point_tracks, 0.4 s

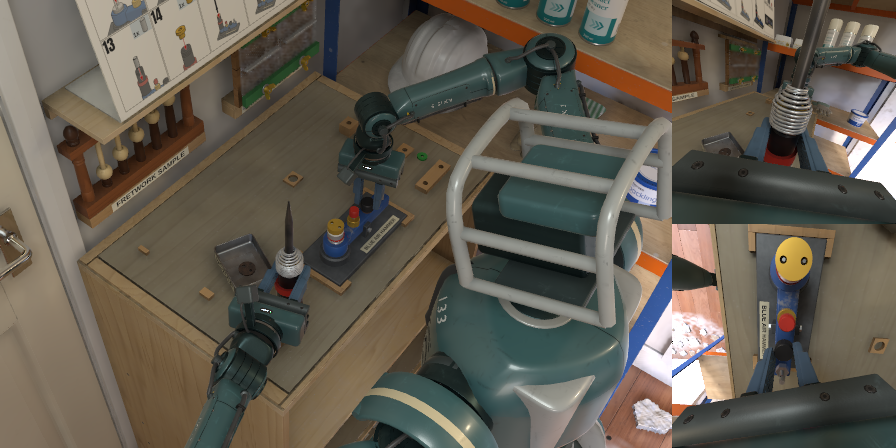R 60 -46 1526, -3 65 76, -94 -28 20, 26. L -70 73 1267, 30 -65 69, 95 26 -17, 35. Base. Camera 2101, 4 -65 -76
0: (371.3, 152.1, 1.435)
1: (378.4, 201.6, 1.521)
2: (355.4, 194.9, 1.530)
10: (261.8, 327.1, 1.184)
11: (306.8, 274.5, 1.263)
12: (273.7, 265.1, 1.272)
base: (0.000, 0.000, 0.000)

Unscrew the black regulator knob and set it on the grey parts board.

0: (371.0, 151.4, 1.435)
1: (375.2, 194.0, 1.532)
2: (358.7, 201.8, 1.518)
10: (262.2, 326.7, 1.183)
11: (304.5, 273.2, 1.262)
12: (276.8, 265.3, 1.270)
